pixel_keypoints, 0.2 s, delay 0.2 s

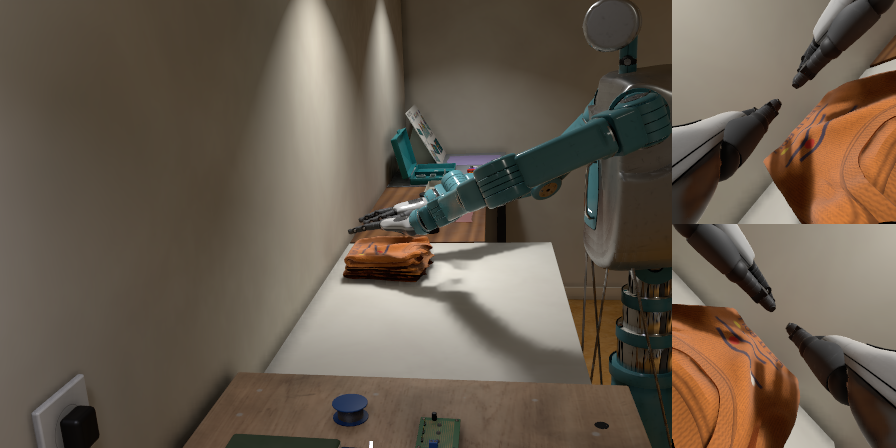R 163 43 1938, -34 91 24, -94 -33 -7, 29, tips 56 104 74, 27 142 99, 4 153 102. L 126 80 1808, -28 85 44, 81 46 -36, 29, tips 56 -104 74, 27 -143 97, 4 -153 102. Base. Camera 609, -7 -97 -25

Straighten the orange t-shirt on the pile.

R574441495570506495551498495t500500500i500502497m500500500 L563461495558530493544520493t500500500i500500500m499501501 B500500500
